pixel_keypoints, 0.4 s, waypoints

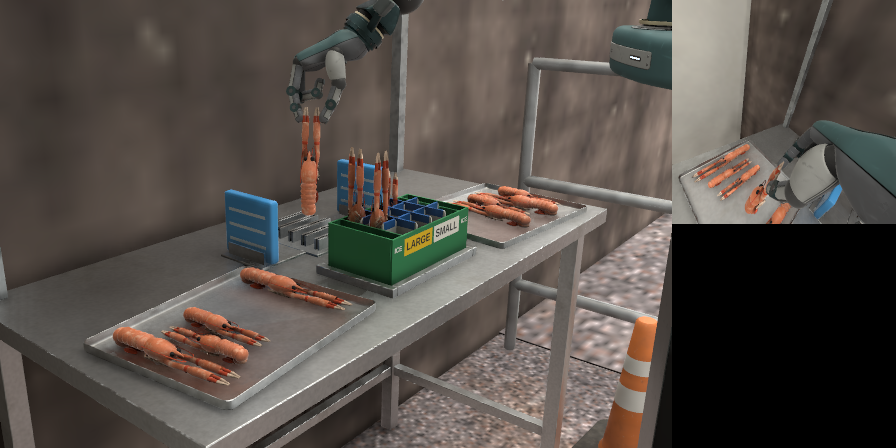R -36 -166 1104, -11 99 -10, -97 -9 23, 11, tips 15 29 124, 15 66 125, 7 44 67. Base. Camera 522, 0 -95 -32

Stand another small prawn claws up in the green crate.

R500157541496266544484264543t500505499i501494498m500500500 B500500500
